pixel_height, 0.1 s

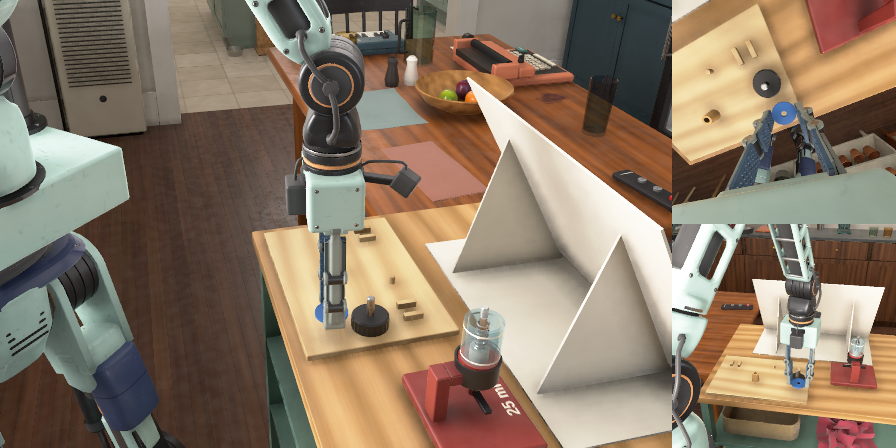R -1 501 681, 0 100 0, 11 0 -99, 40. Base. Camera 566, 0 50 86, 100 -1 0

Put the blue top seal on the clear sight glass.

R331283088500500500492
